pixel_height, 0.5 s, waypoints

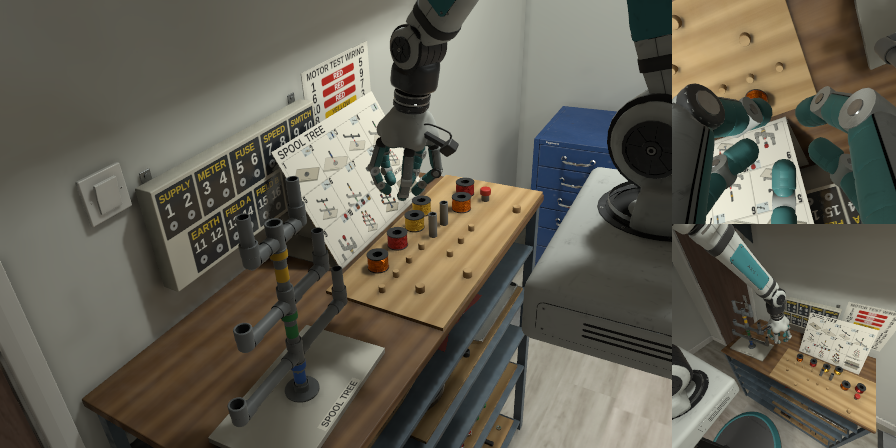R 68 491 967, -14 99 8, -94 -16 32, 37, tips 0 -27 146, 25 -8 147, 16 21 147, -15 21 146, -25 -8 146. Base. Camera 767, -5 50 86, 100 10 0

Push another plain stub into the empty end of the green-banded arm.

R422182191503544509499t500500500i500500500m500500500r500500500l500500500 B500500500
